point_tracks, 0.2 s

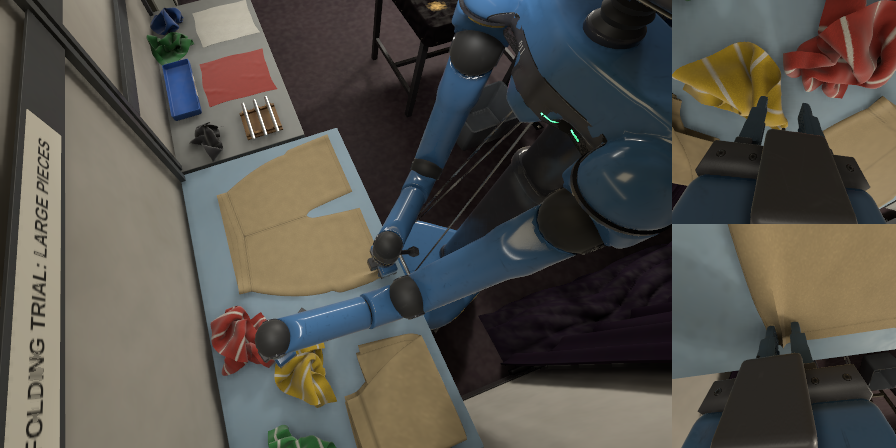R 145 147 1037, 4 41 91, -34 -85 39, 21. L -151 338 860, -9 44 89, -62 -72 30, 46. Base. Camera 1826, -4 -41 -91
0: (383.1, 256.7, 0.927)
1: (381.8, 273.8, 1.029)
2: (376.9, 262.4, 1.045)
10: (275.9, 342.8, 0.753)
11: (272.4, 337.6, 0.870)
12: (286.2, 357.9, 0.850)
base: (0.000, 0.000, 0.000)

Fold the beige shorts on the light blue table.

0: (382.7, 256.0, 0.931)
1: (381.4, 272.7, 1.034)
2: (376.8, 262.1, 1.049)
10: (275.8, 342.8, 0.753)
11: (272.3, 337.5, 0.870)
12: (286.1, 357.9, 0.850)
